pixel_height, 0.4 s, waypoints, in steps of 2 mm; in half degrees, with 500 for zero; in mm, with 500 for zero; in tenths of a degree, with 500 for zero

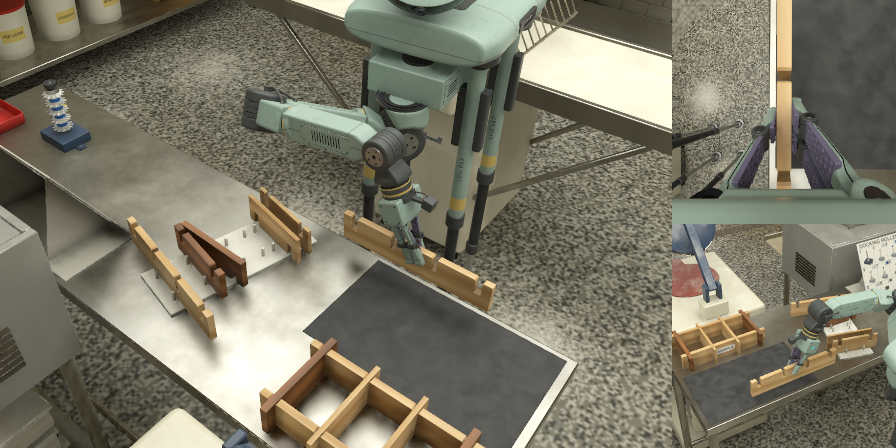R 182 961 1010, 32 91 -25, -62 1 -79, 15. Base. Camera 1921, 1 66 75, 100 -1 0

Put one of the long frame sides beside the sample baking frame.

R447282482499500501486 B500500501
